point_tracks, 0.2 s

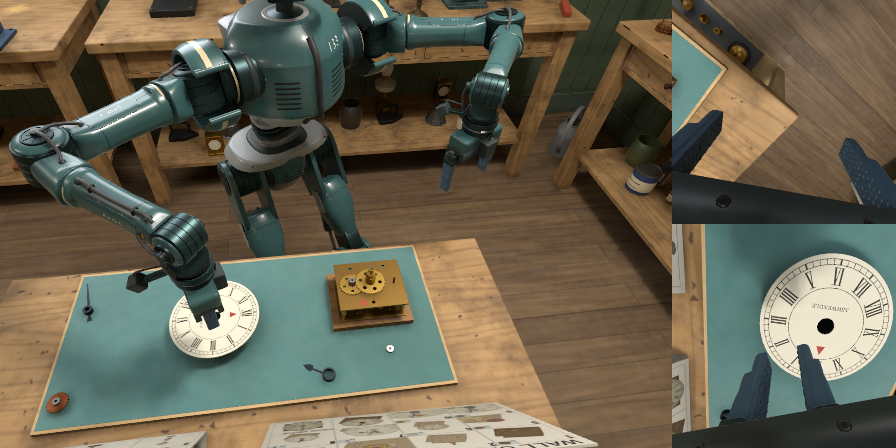R -228 164 792, -1 68 73, -48 -64 59, 26. L 287 -111 985, -1 68 73, 81 -42 41, 110. Base. Camera 1632, 1 -68 -73
0: (193.3, 274.3, 0.704)
1: (212.4, 324.0, 0.778)
2: (204.4, 304.5, 0.805)
10: (476.4, 128.6, 0.897)
11: (482.9, 163.1, 1.011)
12: (442.6, 184.8, 0.958)
base: (0.000, 0.000, 0.000)

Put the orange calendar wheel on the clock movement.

0: (159.1, 288.6, 0.696)
1: (180.7, 337.4, 0.770)
2: (175.0, 316.7, 0.798)
10: (476.5, 128.8, 0.897)
11: (483.0, 163.2, 1.011)
12: (442.8, 185.0, 0.959)
